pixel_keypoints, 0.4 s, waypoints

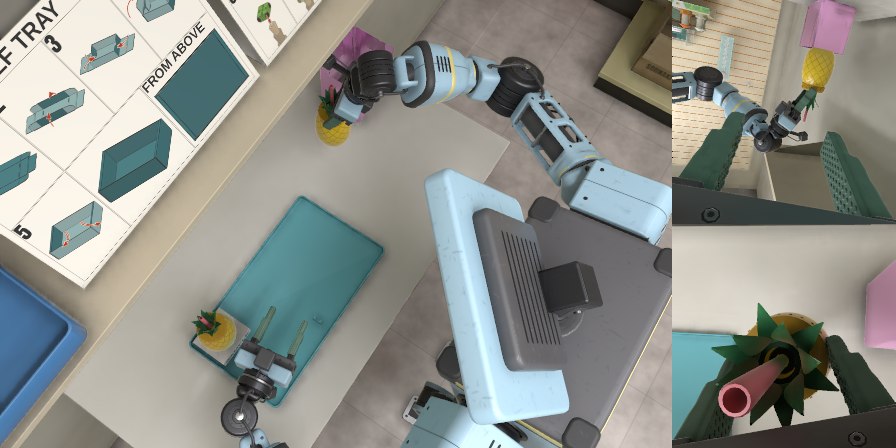R -4 -249 1382, -39 17 90, 33 -89 31, 63. L -98 193 1265, 40 -83 39, -91 -38 14, 59. Base. Camera 1495, -2 -33 -94

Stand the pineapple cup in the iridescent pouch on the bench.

R536210519505258522524222518 L424723500 B500500500
